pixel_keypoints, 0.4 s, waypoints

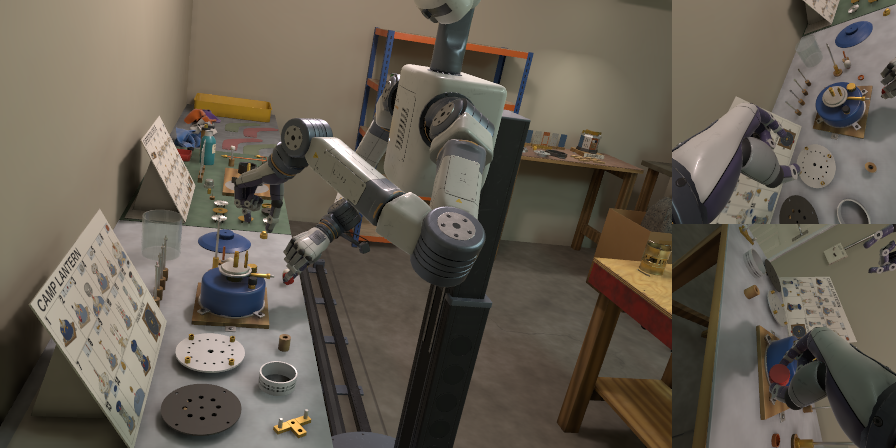R -117 134 1498, -63 75 19, -26 2 -97, 15, tips 16 25 124, 15 65 125, 6 45 63, -10 42 56, -22 42 51. L -154 -7 1173, -15 93 33, 79 31 -52, 28, tips 15 -17 125, 15 -76 125, 6 -44 74, -10 -40 66, -22 -39 60. Base. Camera 1538, 15 -93 -33

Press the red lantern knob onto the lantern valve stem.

R495539502454576477454577486t501518495i502483494m500500499r501499500l501499500 L429407500430498502415488499t500500500i500500500m500500500r500500500l500500500 B500500500
